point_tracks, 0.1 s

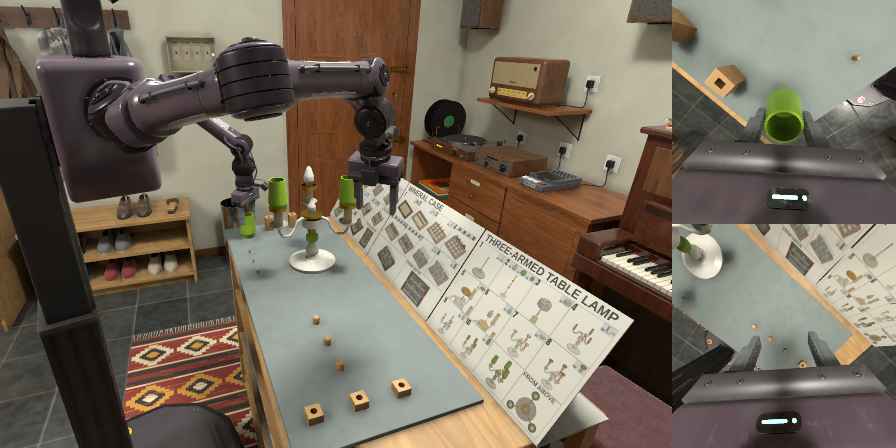R 91 -41 930, 7 81 58, 91 19 -37, 68. L -338 -19 1562, -2 91 41, -43 36 -82, 51. Base. Camera 714, 1 -91 -41
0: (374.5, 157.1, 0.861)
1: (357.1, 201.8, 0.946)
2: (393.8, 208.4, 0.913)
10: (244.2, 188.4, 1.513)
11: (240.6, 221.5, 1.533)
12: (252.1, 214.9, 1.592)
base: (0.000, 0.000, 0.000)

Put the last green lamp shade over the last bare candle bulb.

0: (374.6, 157.1, 0.860)
1: (357.2, 201.8, 0.946)
2: (393.9, 208.4, 0.913)
10: (244.2, 188.0, 1.512)
11: (241.4, 220.7, 1.536)
12: (251.3, 215.0, 1.587)
